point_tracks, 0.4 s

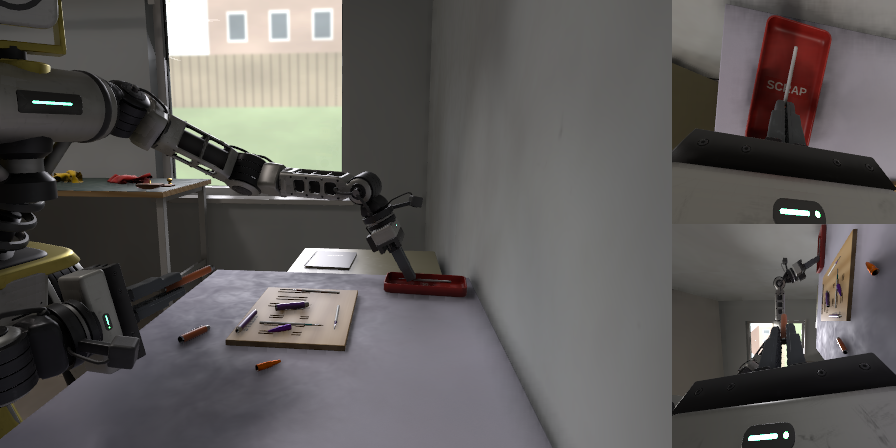R -209 79 629, 51 -26 82, 21 96 17, 8. L 157 108 1061, 47 88 6, -20 18 -96, 2. Base. Camera 334, 0 -98 -19
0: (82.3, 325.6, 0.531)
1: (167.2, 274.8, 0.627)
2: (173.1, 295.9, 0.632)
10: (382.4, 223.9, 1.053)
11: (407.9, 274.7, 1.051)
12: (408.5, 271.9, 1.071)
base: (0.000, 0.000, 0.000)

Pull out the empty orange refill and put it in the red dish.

0: (82.4, 325.7, 0.531)
1: (168.1, 277.9, 0.628)
2: (172.4, 293.0, 0.631)
10: (382.3, 228.6, 1.055)
11: (407.6, 280.4, 1.045)
12: (408.7, 275.4, 1.081)
